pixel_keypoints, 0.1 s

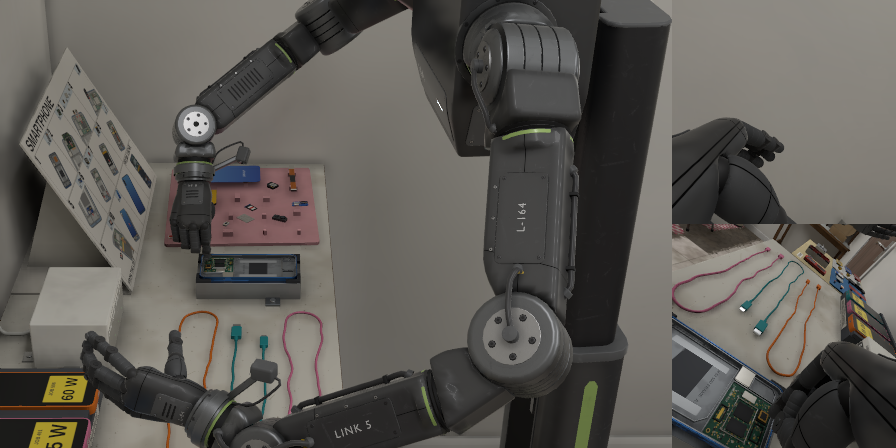R -210 47 1805, 6 87 48, -4 48 -87, 0, tips 17 37 69, 14 41 105, 5 36 63, -8 34 56, -19 32 50. L -226 130 1255, -42 -59 69, 85 0 52, 81, tips 13 10 103, 18 -89 104, 3 -89 105, -11 -90 102, -24 -88 86. Base. Camera 971, 3 -88 -48

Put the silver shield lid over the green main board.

R361443500372531506368553494t496474533i498538501m500500500r500500500l500500500 L333784500 B500500500
